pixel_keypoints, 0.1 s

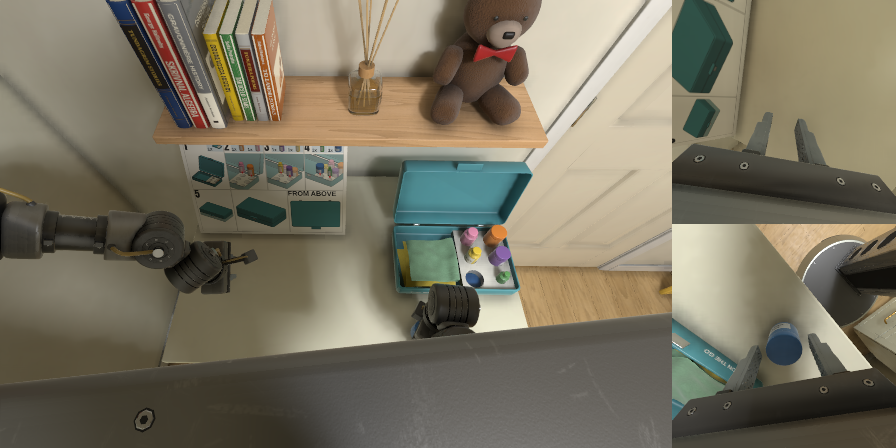R 207 248 747, 0 50 87, -53 74 -42, 66. L -259 107 783, 0 14 99, 3 99 -14, 32. Base. Head -6 60. Camera 1619, 0 -50 -87

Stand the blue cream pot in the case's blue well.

R601637501594632501579679501 L376563500 B500500500
